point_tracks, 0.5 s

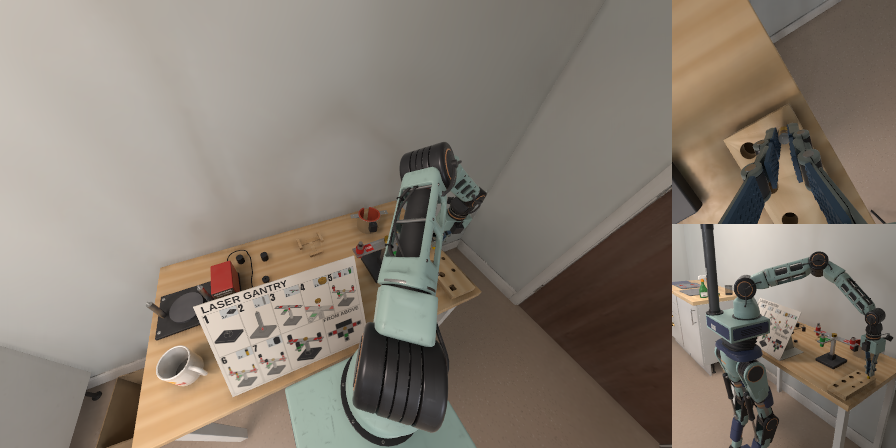R 423 74 936, -2 61 79, 99 -9 9, 12. Base. Camera 784, 0 -70 -71
0: (448.2, 223.4, 0.841)
1: (432.5, 241.2, 0.935)
2: (439.9, 240.4, 0.938)
base: (0.000, 0.000, 0.000)

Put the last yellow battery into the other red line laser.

0: (451.0, 217.3, 0.818)
1: (436.2, 236.0, 0.913)
2: (440.8, 235.5, 0.915)
